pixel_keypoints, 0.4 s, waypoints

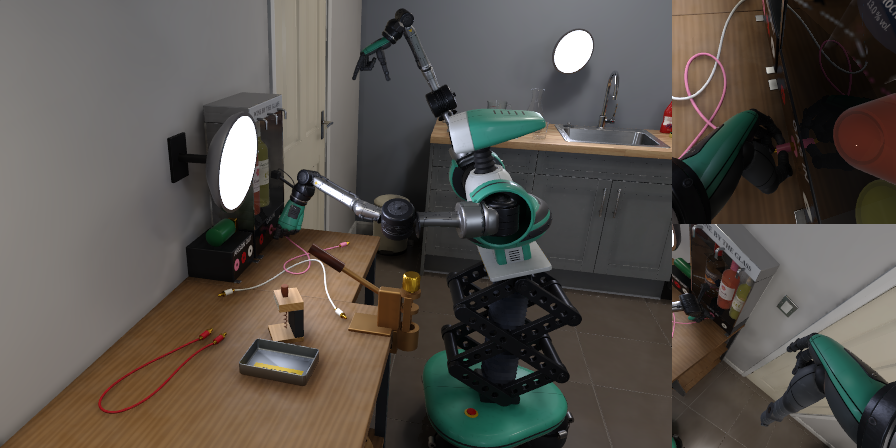R 122 -511 1887, -1 93 37, -100 -4 7, 72, tips 15 -12 123, 15 105 124, 6 44 74, -10 40 67, -21 39 60. L -200 23 1796, -45 45 77, 14 -82 56, 0, tips 16 -36 105, 18 -60 108, 6 -43 68, -10 -40 59, -22 -40 53. Base. Camera 720, 2 -93 -37

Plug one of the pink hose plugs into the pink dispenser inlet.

R535226500546281500523280500t500500500i500500501m500500500r500500500l500500500 L453484500440502502439515498t502510501i499494499m500499506r500500508l501501505 B500500500
